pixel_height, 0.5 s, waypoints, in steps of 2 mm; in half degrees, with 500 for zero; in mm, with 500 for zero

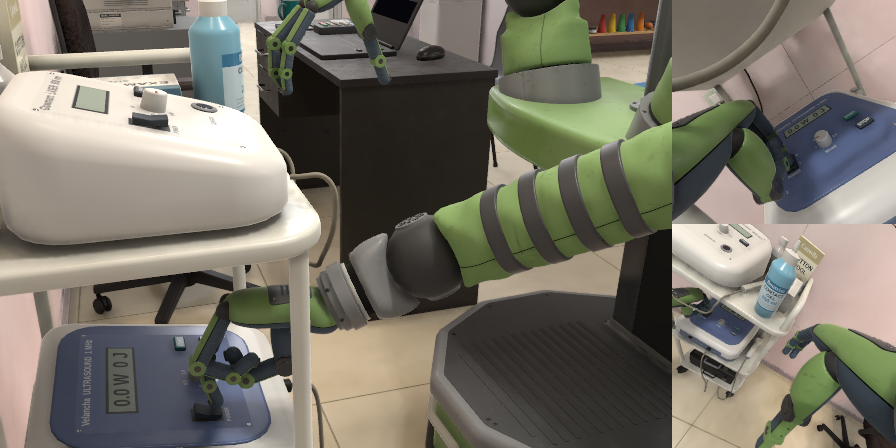R -1 195 958, 0 100 0, -95 0 -32, 118, tips 15 -28 141, 23 110 144, 6 110 144. L -118 436 597, -48 88 -7, 87 48 13, 0, tips 22 -48 91, 16 -41 143, 7 -34 81. Camera 1025, 0 39 92, 100 0 0

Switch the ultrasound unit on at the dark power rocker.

R334079415 L220389298497500521500t501499500i499500502m500501500
